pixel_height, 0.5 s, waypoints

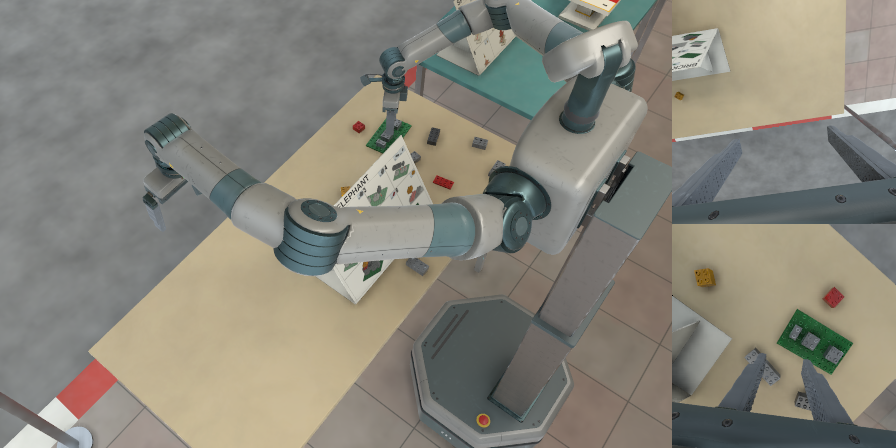R 115 1511 1358, 0 100 0, 17 0 99, 54. L -376 1083 762, -16 98 13, -63 0 -78, 128. Base. Camera 1658, -4 84 54, 100 4 0

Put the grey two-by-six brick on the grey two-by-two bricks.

R396132120500585500500 L183202575 B500500500
